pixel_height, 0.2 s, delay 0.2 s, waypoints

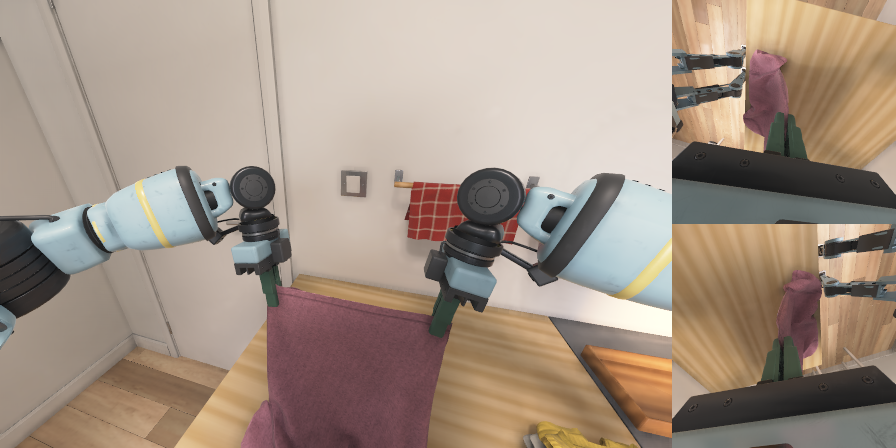R 157 292 281, -21 97 -8, -26 -14 -96, 3. L -116 307 362, 13 98 -18, 28 14 95, 3. Base. Head 16 23. Camera 581, 0 39 92, 100 0 0

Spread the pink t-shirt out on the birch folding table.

R427321267500500500497 L277300251500500500498 B500500500 E500500
